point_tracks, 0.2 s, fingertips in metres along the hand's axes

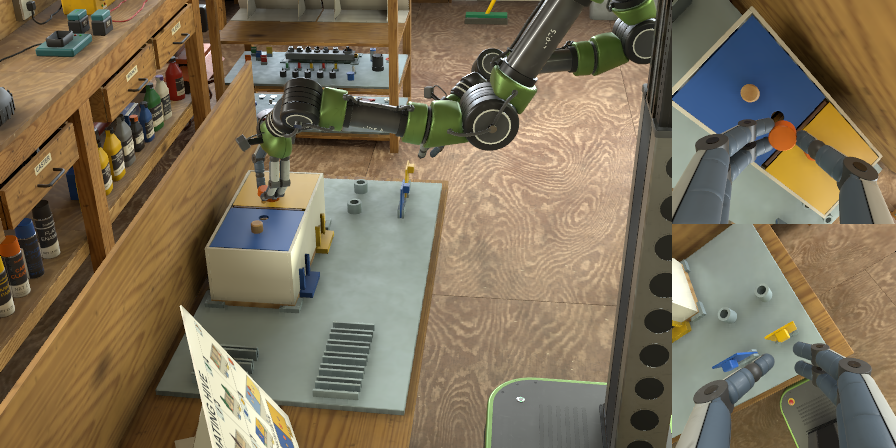R 211 -171 2229, -43 72 55, 54 -28 79, 21, tips 0 -19 146, 12 18 147, -12 18 146. L -140 -71 1926, -19 83 52, -49 -54 69, 21, tips 0 20 144, 12 -19 146, -12 -18 146. Base. Camera 1089, -4 -87 -49
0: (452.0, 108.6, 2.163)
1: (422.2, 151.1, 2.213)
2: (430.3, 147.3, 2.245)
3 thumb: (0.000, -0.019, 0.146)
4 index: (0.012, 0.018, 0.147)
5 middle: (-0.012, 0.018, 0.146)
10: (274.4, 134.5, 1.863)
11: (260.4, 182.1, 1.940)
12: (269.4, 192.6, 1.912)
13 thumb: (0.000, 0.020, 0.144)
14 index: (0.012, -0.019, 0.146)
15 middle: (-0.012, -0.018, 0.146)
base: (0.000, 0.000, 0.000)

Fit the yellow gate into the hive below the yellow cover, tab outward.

0: (452.0, 108.6, 2.163)
1: (422.2, 151.1, 2.213)
2: (430.4, 147.3, 2.245)
3 thumb: (0.000, -0.019, 0.145)
5 middle: (-0.012, 0.019, 0.147)
10: (273.0, 142.9, 1.864)
11: (259.9, 191.8, 1.935)
12: (265.7, 198.8, 1.917)
13 thumb: (0.000, 0.009, 0.140)
14 index: (0.012, -0.008, 0.142)
15 middle: (-0.012, -0.010, 0.143)
